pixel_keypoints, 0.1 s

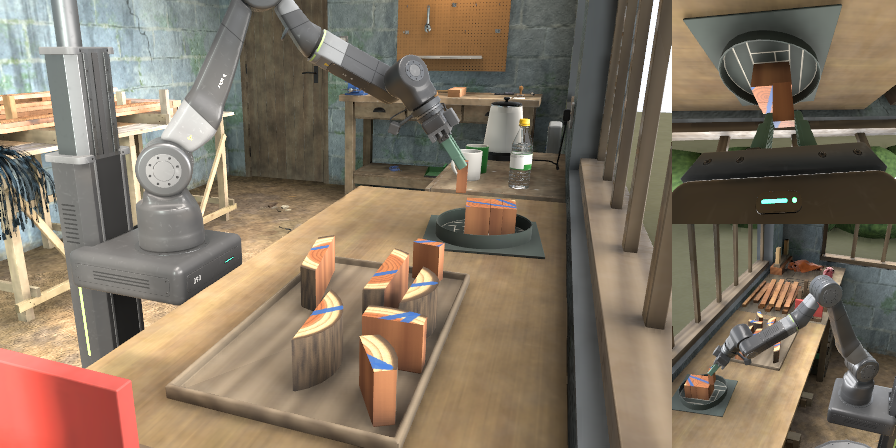R 279 -139 1269, 55 83 11, 24 -28 93, 28. Base. Camera 402, 0 -96 -29

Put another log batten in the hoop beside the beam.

R594339504622408514623405494 B500500500
